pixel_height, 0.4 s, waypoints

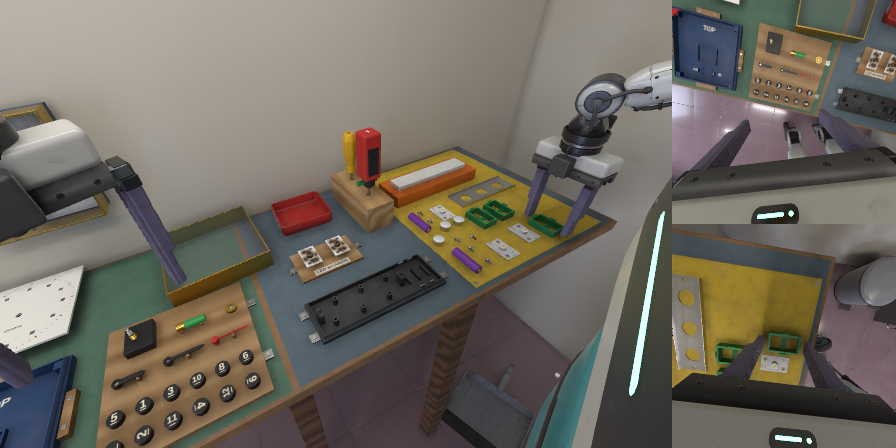R 426 446 528, 0 100 0, 44 0 -90, 74. L -243 231 177, 0 100 0, 67 0 75, 128. Base. Camera 474, -5 62 78, 100 9 0

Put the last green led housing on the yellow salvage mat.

R552200079500500500540 L104312243
